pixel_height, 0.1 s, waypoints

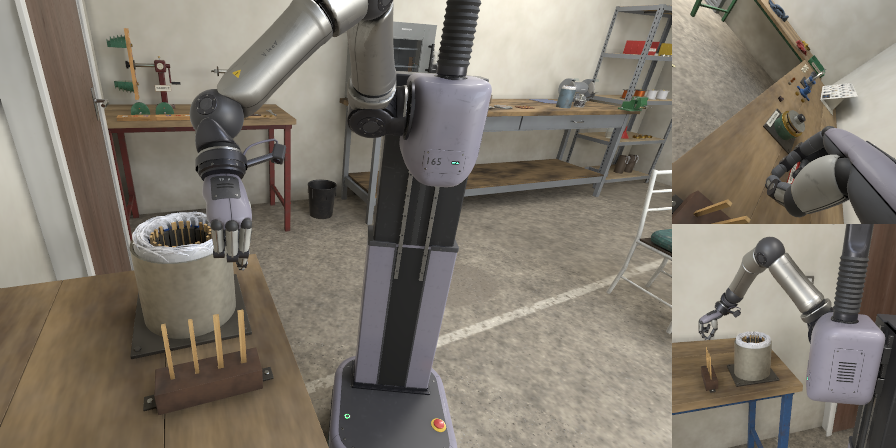R -112 273 434, 2 100 -6, 30 -6 -95, 0, tips 14 34 101, 14 45 101, 5 37 61, -8 34 54. Base. Camera 498, 2 43 90, 100 -6 0

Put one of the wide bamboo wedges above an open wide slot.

R246289188499498500514t498486504i498514504m500500502r500500502 B500500500
